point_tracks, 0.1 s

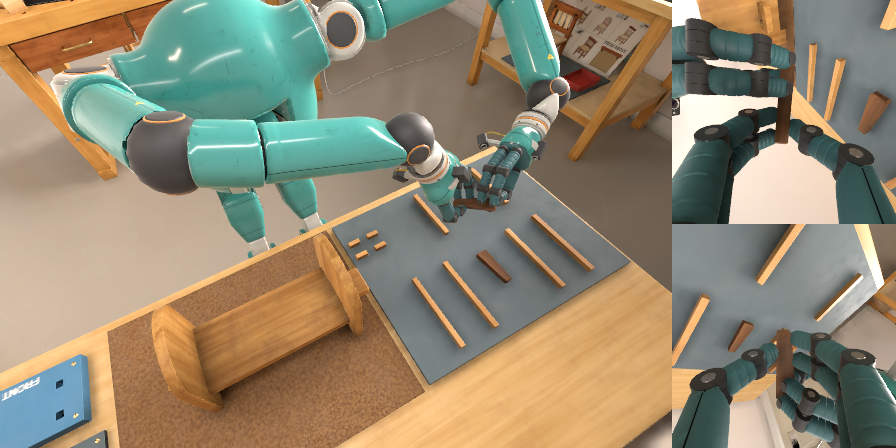R 236 -42 648, 59 31 75, 24 -95 21, 10, tips 0 -14 145, 12 13 147, -12 14 147. L 282 -43 628, -51 86 -11, 54 41 73, 6, tips 0 11 145, 12 -12 146, -12 -12 146. Base. Camera 1445, -8 -57 -81
0: (437.0, 173.8, 0.558)
1: (459.2, 208.1, 0.645)
2: (461.8, 193.1, 0.651)
3: (0.000, -0.014, 0.145)
4: (0.012, 0.013, 0.147)
5: (-0.012, 0.014, 0.147)
10: (519.3, 145.0, 0.641)
11: (491.3, 202.8, 0.637)
12: (488.3, 196.4, 0.618)
13: (0.000, 0.011, 0.145)
14: (0.012, -0.012, 0.146)
15: (-0.012, -0.012, 0.146)
base: (0.000, 0.000, 0.000)

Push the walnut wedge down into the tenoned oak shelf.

0: (437.0, 173.8, 0.559)
1: (458.9, 209.4, 0.644)
2: (462.0, 191.9, 0.652)
3: (0.000, -0.017, 0.145)
4: (0.012, 0.017, 0.146)
5: (-0.012, 0.017, 0.146)
10: (519.5, 144.7, 0.640)
11: (491.1, 201.9, 0.635)
12: (488.8, 196.8, 0.620)
13: (0.000, -0.018, 0.128)
14: (0.012, 0.012, 0.135)
15: (-0.012, 0.010, 0.135)
